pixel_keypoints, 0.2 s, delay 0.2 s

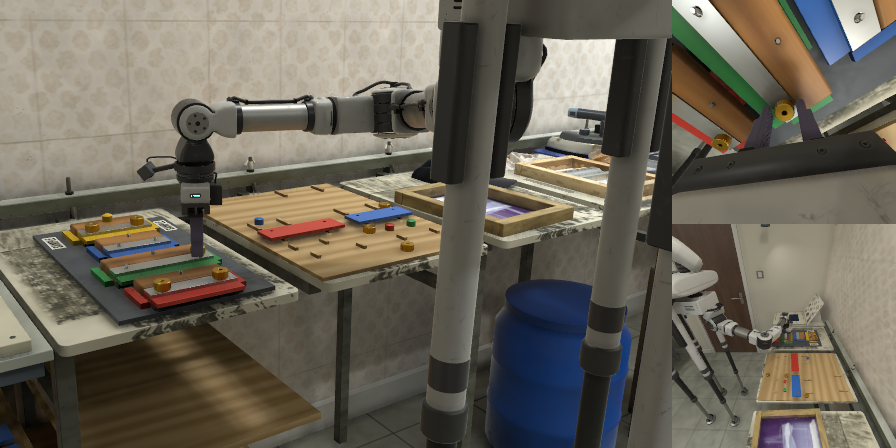R -245 38 1322, -3 95 30, -17 -30 94, 33. Base. Camera 478, 3 -96 -29

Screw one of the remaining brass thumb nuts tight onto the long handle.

R359433500373535510350528489
